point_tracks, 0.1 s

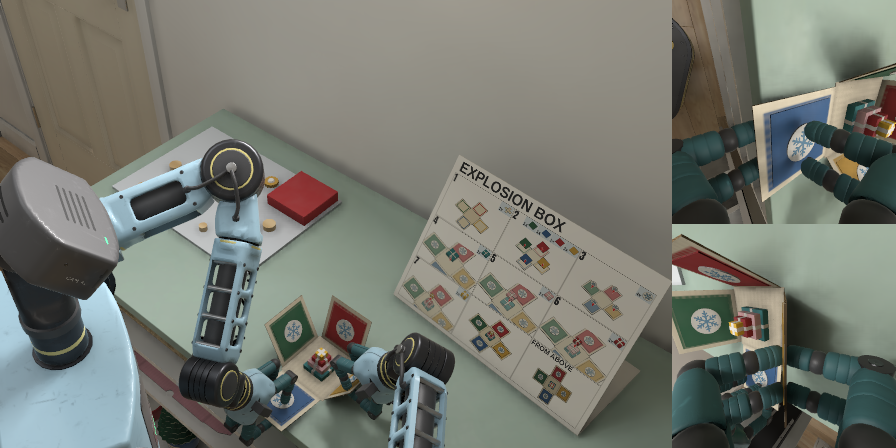R 27 266 1290, -45 31 84, 59 80 2, 0, tips 19 -6 108, 19 7 107, -19 7 108, -19 -6 108. L -106 308 1309, 35 37 86, 58 -81 11, 30, tips 19 23 109, 19 -23 109, -19 -23 109, -19 23 109. Base. Camera 1121, 0 -73 -68
0: (387.3, 371.6, 1.189)
1: (347.5, 377.5, 1.289)
2: (354.6, 387.1, 1.290)
3: (0.019, -0.006, 0.108)
4: (0.019, 0.007, 0.107)
5: (-0.019, 0.007, 0.108)
6: (-0.019, -0.006, 0.108)
10: (240.1, 392.4, 1.205)
11: (281.0, 392.9, 1.312)
12: (263.4, 417.5, 1.306)
13: (0.019, 0.023, 0.109)
14: (0.019, -0.023, 0.109)
15: (-0.019, -0.023, 0.109)
16: (-0.019, 0.023, 0.109)
base: (0.000, 0.000, 0.000)

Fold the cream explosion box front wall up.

0: (387.4, 371.3, 1.189)
1: (347.5, 377.4, 1.290)
2: (354.6, 387.0, 1.290)
3: (0.019, 0.002, 0.102)
4: (0.019, -0.004, 0.097)
5: (-0.019, -0.004, 0.099)
6: (-0.019, 0.004, 0.099)
10: (244.3, 380.1, 1.197)
11: (282.4, 385.7, 1.303)
12: (264.1, 410.2, 1.295)
